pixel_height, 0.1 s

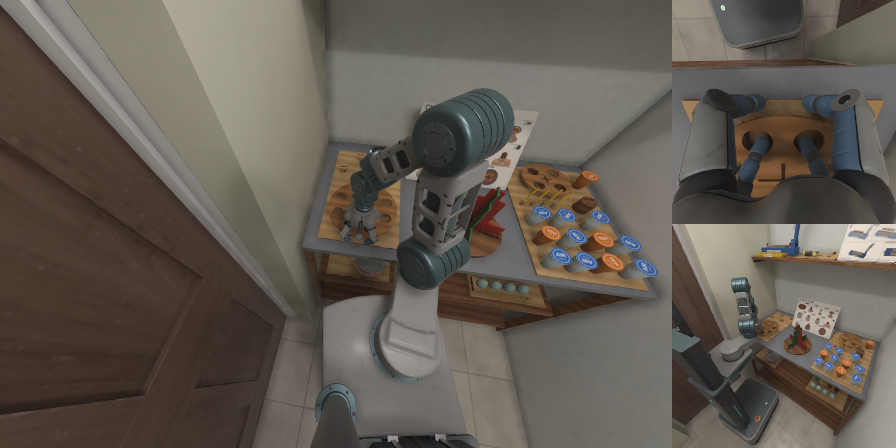R 82 692 414, -1 100 0, -57 -1 82, 72, tips 0 -45 157, 45 0 158, 0 45 158, -45 0 158. Base. Camera 732, 0 84 54, 100 0 0

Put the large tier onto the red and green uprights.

R358231040500500500481t500512500i488500500m500488500r512500500 B500500500
